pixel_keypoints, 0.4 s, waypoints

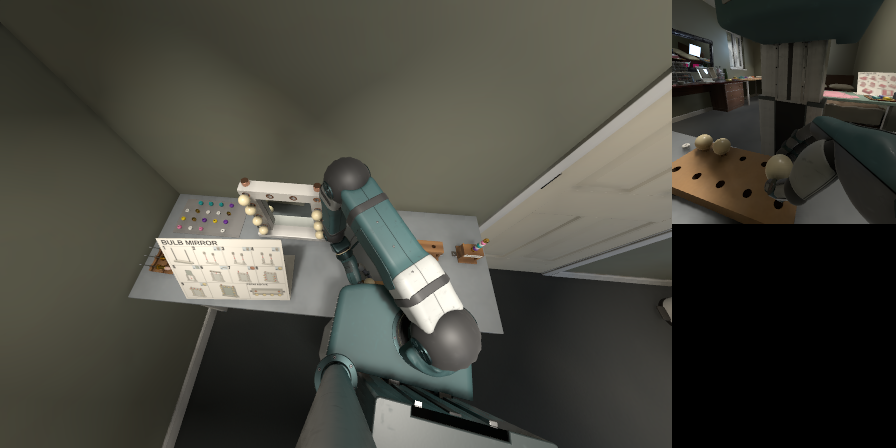R 125 222 845, 65 52 56, -11 79 -60, 31, tips 15 23 124, 21 70 125, 4 70 125. Base. Head 12 62. Camera 950, 0 -47 -88

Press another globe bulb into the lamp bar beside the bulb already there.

R496563466515562486515576512t502517496i500489497m500495499 B500500500
